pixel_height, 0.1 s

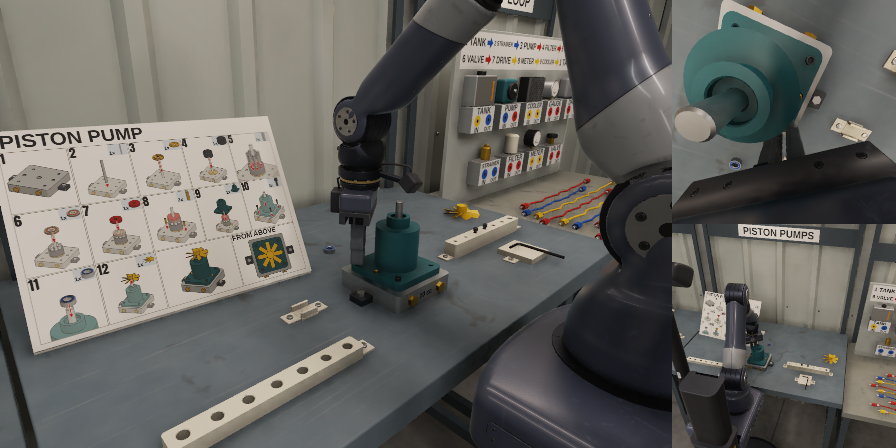R 40 296 660, 0 100 0, -19 0 -98, 8. Base. Camera 352, 0 34 94, 100 -1 0

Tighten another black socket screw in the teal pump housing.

R357254055500554500492 B500500500
